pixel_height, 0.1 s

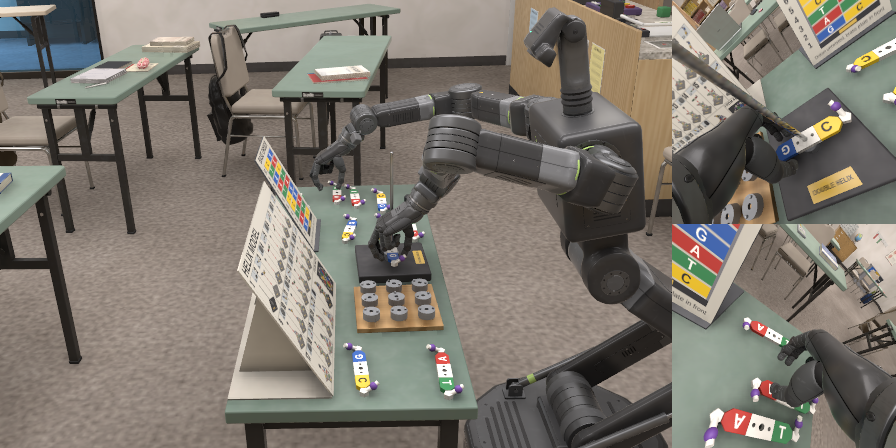R -43 768 1998, 0 100 0, -100 0 6, 37, tips 15 21 124, 24 73 125, 6 73 125, -10 40 66, -21 39 60. L 110 766 1531, 0 100 3, 100 0 4, 38, tips 15 -20 124, 24 -73 125, 6 -73 125, -10 -41 62, -22 -40 55. Base. Camera 821, -1 41 91, 100 3 0

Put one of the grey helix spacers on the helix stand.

R328184053500500500501t500500500i500500500m500500500r500500500l501500500 L391244078500500500506t500503500i500497500m500497500r500500502l501501503 B500500500
